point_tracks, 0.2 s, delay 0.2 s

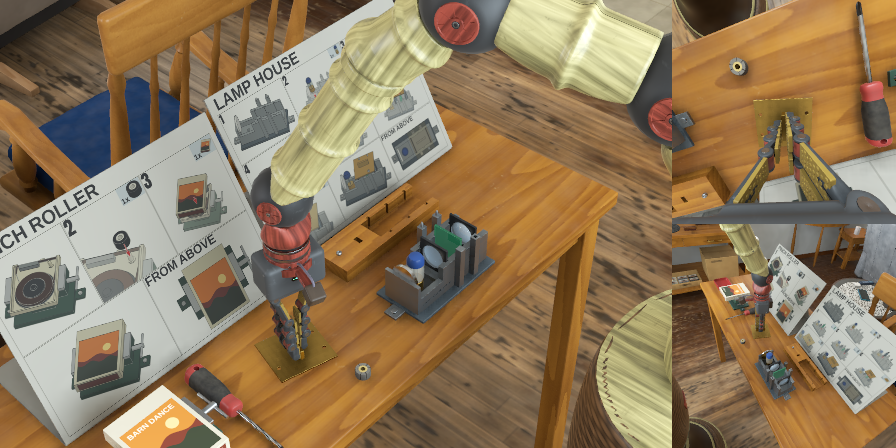R -60 169 1586, 3 74 67, -86 36 -36, 5. Base. Camera 1206, -4 -74 -67
0: (288.9, 280.5, 1.506)
1: (301.5, 335.1, 1.591)
2: (286.4, 342.1, 1.582)
base: (0.000, 0.000, 0.000)

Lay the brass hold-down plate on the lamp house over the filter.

0: (286.7, 244.2, 1.461)
1: (297.4, 302.4, 1.545)
2: (286.5, 309.4, 1.536)
